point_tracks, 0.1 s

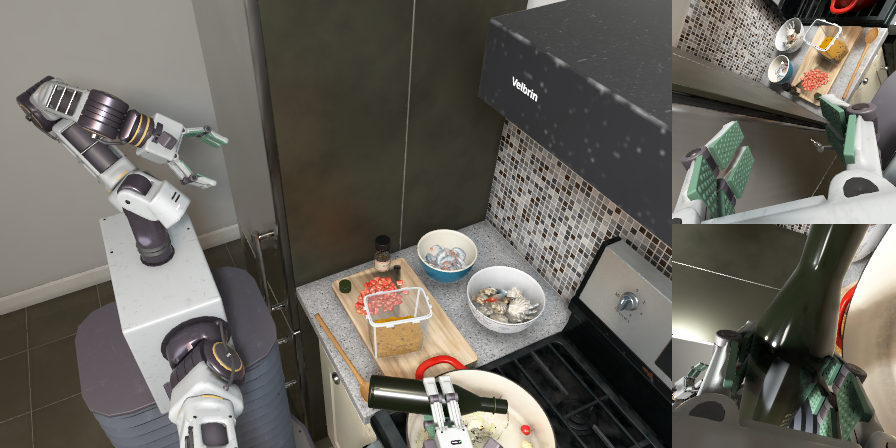R 190 327 1082, -12 -64 76, -1 76 65, 60. L -260 -129 1190, 76 32 57, -20 94 -27, 82. Camera 1192, -3 -73 -68
0: (452.2, 454.7, 0.991)
1: (437.4, 382.6, 1.056)
2: (432.3, 406.3, 1.108)
10: (157.8, 137.9, 1.121)
11: (204.7, 183.9, 1.176)
12: (217.5, 139.2, 1.203)

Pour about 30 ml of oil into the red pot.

0: (452.2, 454.5, 0.990)
1: (437.1, 383.8, 1.058)
2: (432.5, 404.8, 1.104)
10: (157.7, 137.9, 1.121)
11: (204.6, 183.8, 1.176)
12: (217.4, 139.2, 1.203)
